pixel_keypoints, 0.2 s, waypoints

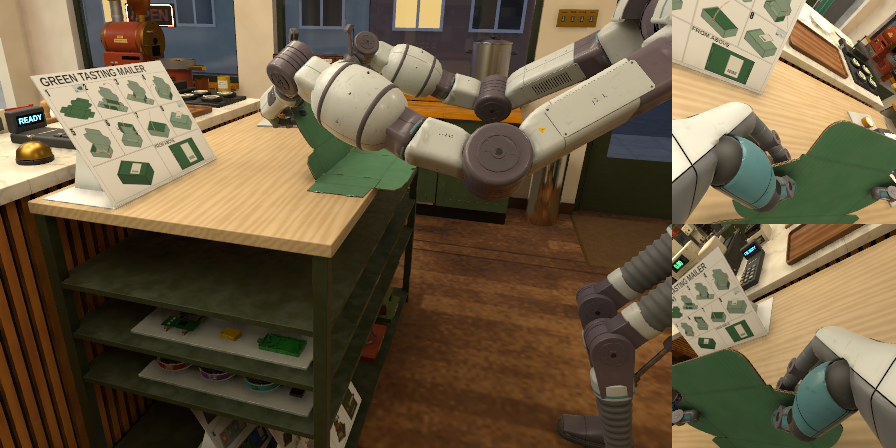R -37 -363 1442, -6 76 -64, -88 26 39, 1, tips 20 43 154, 31 64 154, 6 64 153. L -96 -281 1252, 44 11 89, 88 -27 -40, 1, tips 23 -50 152, 32 -72 155, 6 -71 153. Base. Camera 1240, 1 -92 -39

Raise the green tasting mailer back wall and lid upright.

R489279500492311498482317501t500495499i500505499m500505500 L436310500466331499457337501t500505500i500495500m500495500 B500500500
